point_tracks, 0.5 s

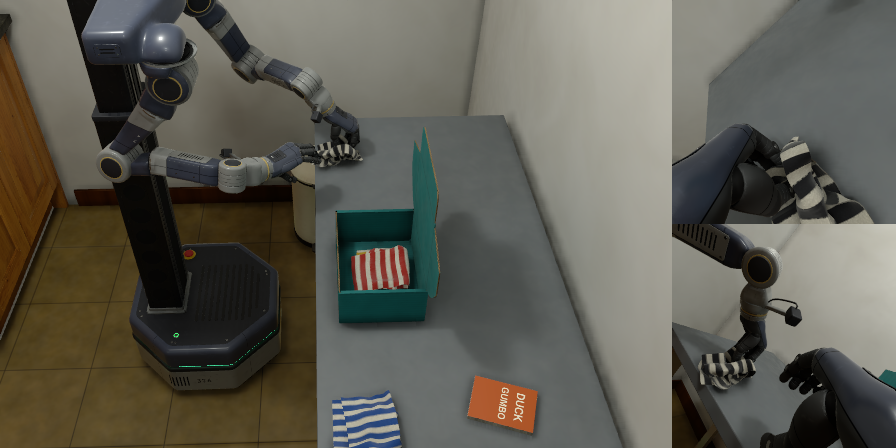R -91 -150 1812, 48 30 82, 61 -79 -6, 61, tips 15 9 124, 21 85 125, 4 85 125, -13 86 122, -27 88 110. L 21 -217 1990, -6 73 68, -100 -3 -6, 1, tips 16 -41 123, 21 -57 125, 4 -56 125, -13 -53 122, -28 -54 109. Base. Camera 2044, 0 -72 -69
0: (276.0, 148.6, 1.713)
1: (291.5, 178.6, 1.815)
2: (310.2, 154.2, 1.809)
3: (0.015, 0.009, 0.124)
4: (0.021, 0.085, 0.125)
5: (0.004, 0.085, 0.125)
6: (-0.013, 0.086, 0.122)
7: (-0.027, 0.088, 0.110)
10: (345.3, 114.3, 1.908)
11: (338.6, 148.6, 1.989)
12: (345.8, 148.8, 1.991)
13: (0.016, -0.041, 0.123)
14: (0.021, -0.057, 0.125)
15: (0.004, -0.056, 0.125)
16: (-0.013, -0.053, 0.122)
17: (-0.028, -0.054, 0.109)
base: (0.000, 0.000, 0.000)

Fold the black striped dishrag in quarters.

0: (276.0, 148.6, 1.713)
1: (291.5, 178.6, 1.815)
2: (310.2, 154.1, 1.809)
3: (0.015, 0.008, 0.124)
4: (0.021, 0.086, 0.125)
5: (0.004, 0.085, 0.126)
10: (345.7, 113.9, 1.907)
11: (335.7, 148.2, 1.988)
12: (351.3, 148.5, 1.990)
13: (0.015, -0.025, 0.124)
14: (0.021, -0.069, 0.125)
15: (0.004, -0.069, 0.125)
16: (-0.013, -0.069, 0.122)
17: (-0.028, -0.070, 0.109)
